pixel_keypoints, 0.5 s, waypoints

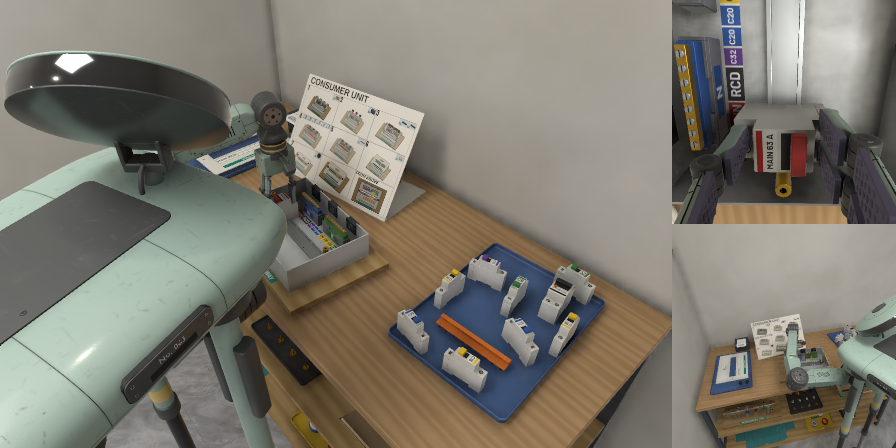R -142 -66 1248, 4 78 63, -84 37 -40, 53. Base. Camera 829, -4 -78 -63

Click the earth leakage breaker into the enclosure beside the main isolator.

R439394494458447495430463493 B500500500
